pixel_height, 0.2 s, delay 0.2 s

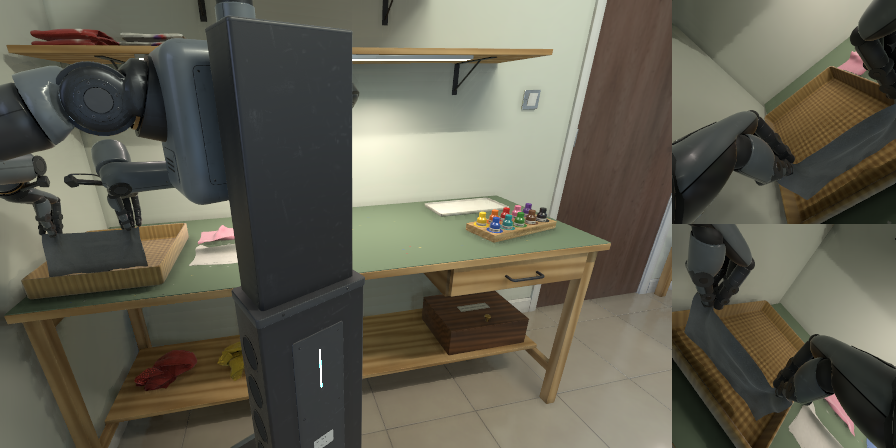R -585 316 854, 0 100 0, -48 0 88, 0, tips 15 42 124, 24 49 124, 6 51 126, -13 48 121. L -759 317 821, 1 100 1, 23 1 -97, 0, tips 15 -39 124, 24 -51 125, 6 -50 126, -13 -48 121. Base. Camera 489, -1 36 93, 100 2 0

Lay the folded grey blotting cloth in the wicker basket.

R127231150500500500501t507533484i498480491m500488494r500500500 L056237150t506467484i498519491m500512493r500499500 B500500500
